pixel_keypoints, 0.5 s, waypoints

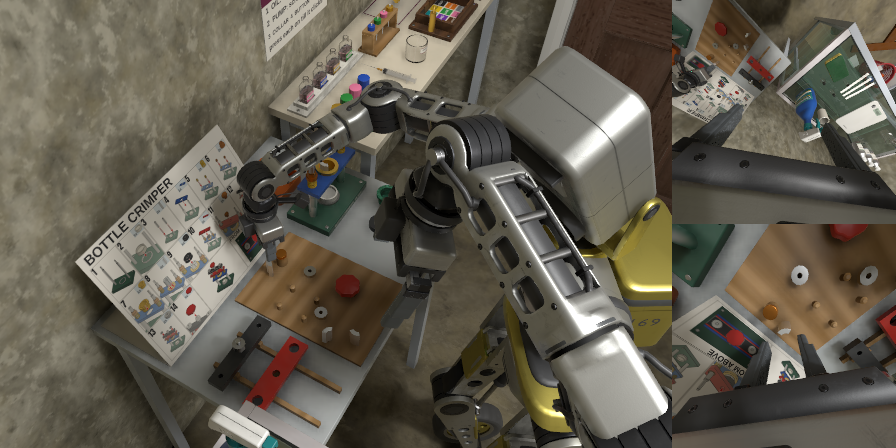R -149 51 1336, 0 63 78, 46 69 -56, 38. L 61 58 730, -29 61 74, 3 78 -63, 110. Base. Camera 1953, 0 -63 -78

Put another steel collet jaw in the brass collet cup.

R428505533427542531437570532 L592478500 B500500500
